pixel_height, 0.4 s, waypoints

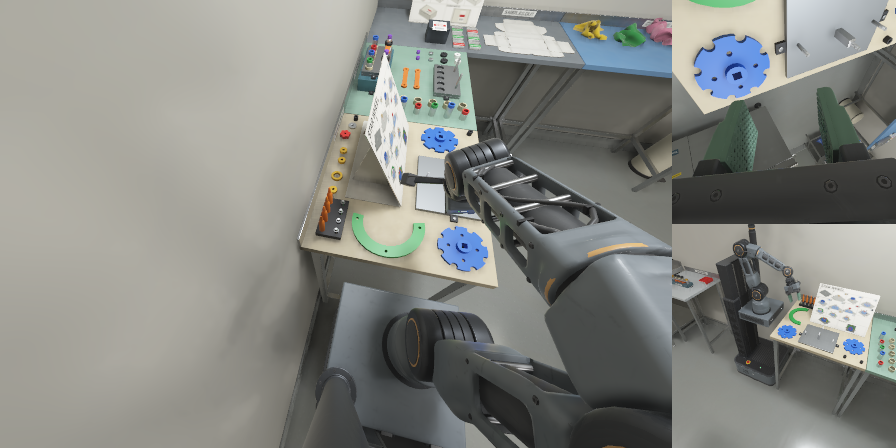R 269 421 313, 32 88 36, 4 -40 92, 52. Base. Head 12 60. Camera 641, 0 87 50, 100 0 0

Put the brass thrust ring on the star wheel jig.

R409186207498438475500 B500500500
